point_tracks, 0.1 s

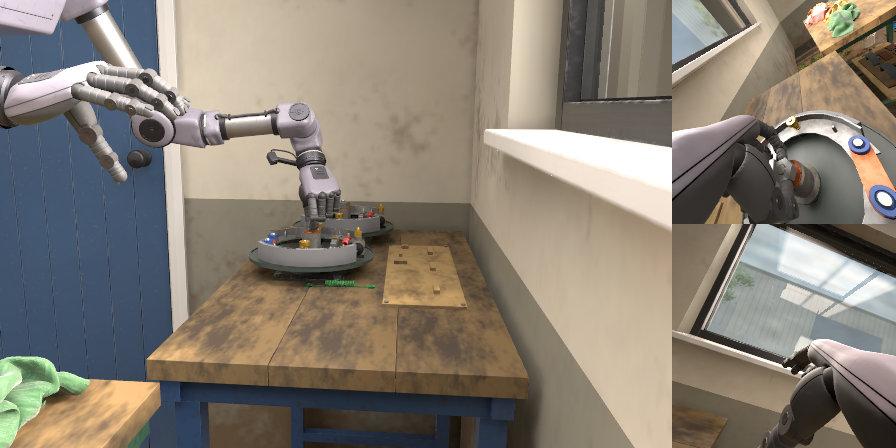R -213 -95 692, 72 62 30, 69 -62 -37, 96, tips 15 -12 123, 26 105 124, 5 106 125, -16 106 122, -40 102 103. L -48 12 1314, 2 98 20, -30 -18 93, 12, tips 16 -27 109, 22 -62 109, 5 -45 62, -12 -43 56, -28 -40 51. Base. Camera 346, 0 -98 -19
0: (53.6, 63.7, 0.656)
1: (116.7, 171.8, 0.714)
2: (176.0, 102.4, 0.671)
3: (0.015, -0.012, 0.123)
4: (0.026, 0.105, 0.124)
5: (0.005, 0.106, 0.125)
6: (-0.016, 0.106, 0.122)
7: (-0.040, 0.102, 0.103)
10: (311.3, 172.7, 1.290)
11: (310.6, 227.3, 1.329)
12: (314.6, 230.1, 1.299)
13: (0.016, -0.027, 0.109)
14: (0.022, -0.062, 0.109)
15: (0.005, -0.045, 0.062)
16: (-0.012, -0.043, 0.056)
17: (-0.028, -0.040, 0.051)
base: (0.000, 0.000, 0.000)

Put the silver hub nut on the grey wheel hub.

0: (53.6, 63.6, 0.656)
1: (116.7, 171.7, 0.714)
2: (176.1, 102.4, 0.671)
10: (311.7, 172.6, 1.292)
11: (313.5, 227.8, 1.323)
12: (311.5, 229.6, 1.304)
13: (0.019, -0.044, 0.102)
14: (0.021, -0.045, 0.099)
15: (0.005, -0.044, 0.063)
